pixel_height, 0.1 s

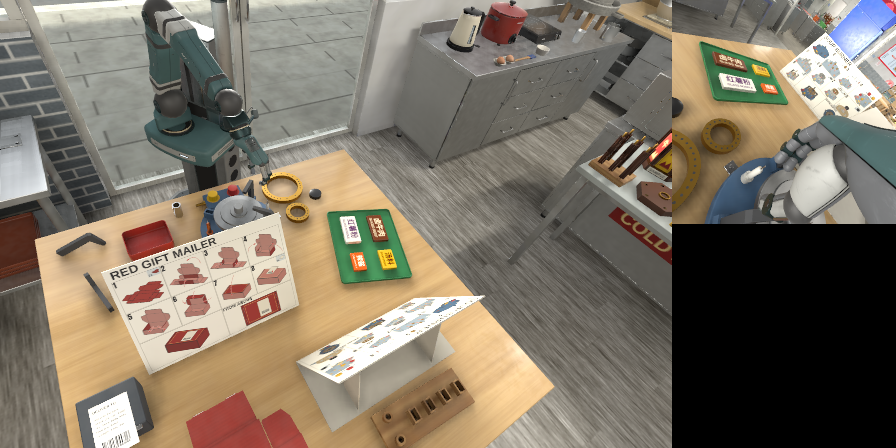R -139 836 880, -1 100 0, 70 1 -71, 39, tips 15 20 124, 23 74 125, 7 74 125. Base. Camera 1007, 10 76 64, 99 -13 0

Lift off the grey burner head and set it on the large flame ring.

R246184171500512499501t500499500i500501500m500501500 B500500500
